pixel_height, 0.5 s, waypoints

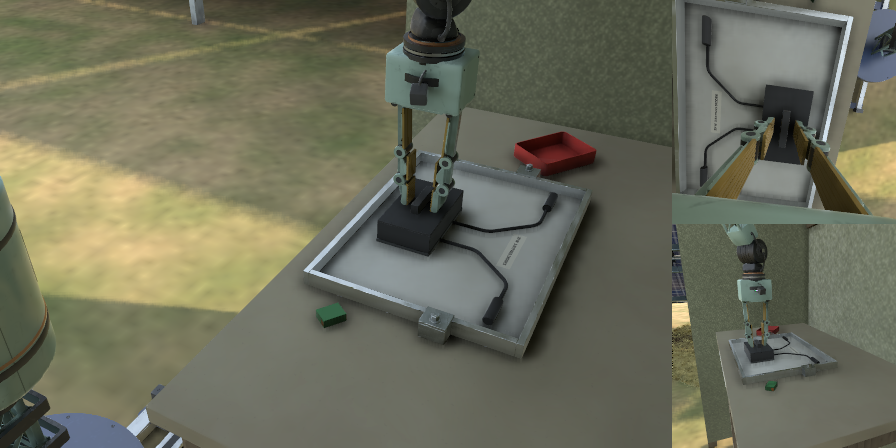R 138 567 938, 0 100 0, -88 0 48, 40. Base. Camera 635, -1 56 83, 100 1 0

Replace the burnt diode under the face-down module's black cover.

R422191068500500500460 B500500500
